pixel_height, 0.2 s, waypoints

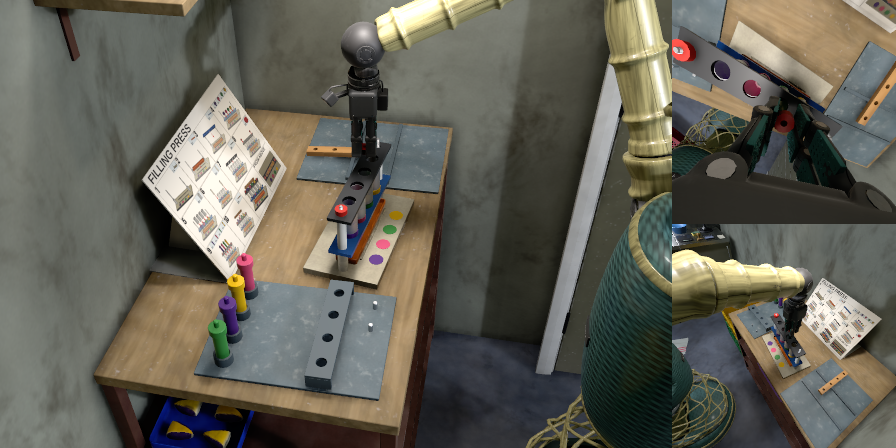R 30 902 1280, 0 100 -1, 8 1 100, 22. Camera 1140, -2 66 75, 100 3 0

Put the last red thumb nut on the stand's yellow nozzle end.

R377125229502499500496
